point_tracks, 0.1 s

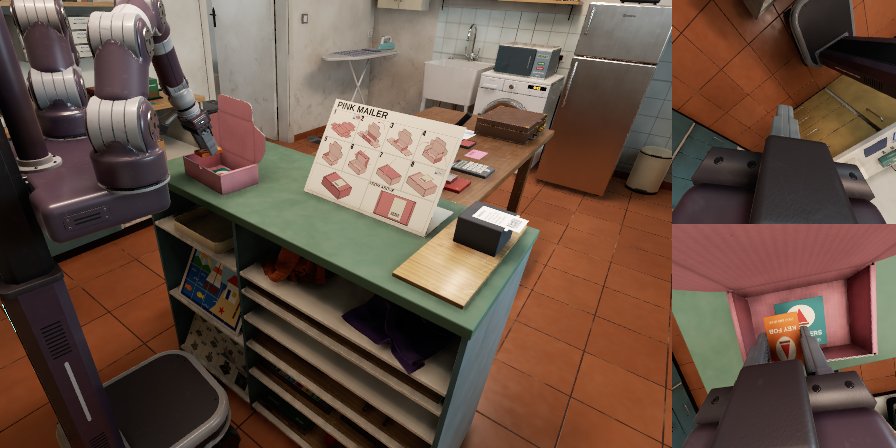R -407 -242 1284, 21 68 70, 73 36 -57, 44. L -820 -292 1277, -2 96 28, 11 28 -95, 0. Base. Camera 551, 4 -87 -50
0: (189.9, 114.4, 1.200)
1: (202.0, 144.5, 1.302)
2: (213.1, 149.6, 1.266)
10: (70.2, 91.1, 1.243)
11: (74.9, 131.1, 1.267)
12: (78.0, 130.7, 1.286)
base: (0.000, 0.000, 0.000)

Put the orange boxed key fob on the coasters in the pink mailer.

0: (192.2, 122.1, 1.217)
1: (204.9, 151.6, 1.317)
2: (214.1, 156.2, 1.285)
10: (70.3, 91.2, 1.243)
11: (75.0, 131.2, 1.268)
12: (78.1, 130.8, 1.287)
